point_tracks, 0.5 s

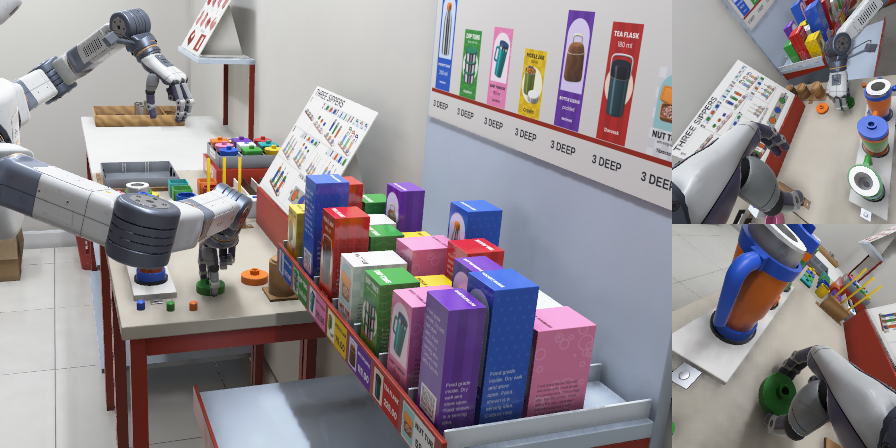R -259 122 1614, -5 95 30, -32 -30 90, 54, tips 15 12 124, 24 81 125, 7 81 125, -10 40 66, -21 39 59. L -392 -253 1805, -5 95 30, -93 -15 34, 57, tips 15 -10 125, 24 -82 125, 6 -83 125, -9 -40 66, -21 -39 59. Base. Camera 1471, 5 -95 -29
0: (209.9, 226.9, 1.578)
1: (213.0, 288.8, 1.580)
2: (206.9, 275.8, 1.647)
3: (0.015, 0.012, 0.124)
4: (0.024, 0.081, 0.125)
5: (0.007, 0.081, 0.125)
6: (-0.010, 0.040, 0.066)
7: (-0.021, 0.039, 0.059)
10: (165.0, 61.0, 1.770)
11: (151.8, 111.9, 1.818)
12: (180.3, 115.4, 1.792)
13: (0.015, -0.010, 0.125)
14: (0.024, -0.082, 0.125)
15: (0.006, -0.083, 0.125)
16: (-0.009, -0.040, 0.066)
17: (-0.021, -0.039, 0.059)
base: (0.000, 0.000, 0.000)

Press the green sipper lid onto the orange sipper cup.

0: (209.9, 207.9, 1.566)
1: (210.7, 268.8, 1.575)
2: (209.0, 259.2, 1.628)
3: (0.019, 0.054, 0.112)
4: (0.022, 0.058, 0.121)
5: (0.006, 0.060, 0.119)
6: (-0.010, 0.040, 0.061)
7: (-0.020, 0.039, 0.054)
13: (0.015, -0.011, 0.125)
14: (0.024, -0.083, 0.125)
16: (-0.010, -0.040, 0.066)
17: (-0.022, -0.039, 0.059)
